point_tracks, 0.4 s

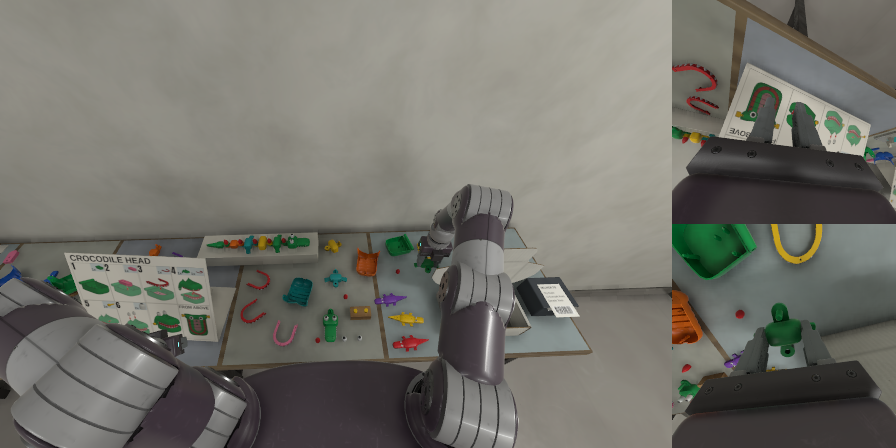R 326 137 935, 1 65 76, 100 4 -5, 47. L -450 340 738, -14 29 95, -95 23 -20, 27. Base. Head -2 49. Camera 898, 0 -65 -76
0: (435.9, 241.4, 0.843)
1: (416.8, 260.9, 0.936)
2: (435.7, 261.7, 0.933)
10: (153.2, 351.2, 0.624)
11: (166.5, 346.3, 0.733)
12: (184.4, 341.0, 0.743)
base: (0.000, 0.000, 0.000)
head: (-0.039, 0.859)

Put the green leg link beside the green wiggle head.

0: (435.1, 241.3, 0.842)
1: (417.7, 260.8, 0.935)
2: (433.7, 261.6, 0.933)
10: (152.2, 351.5, 0.625)
11: (165.8, 346.6, 0.734)
12: (183.6, 341.2, 0.744)
base: (-0.003, 0.064, 0.000)
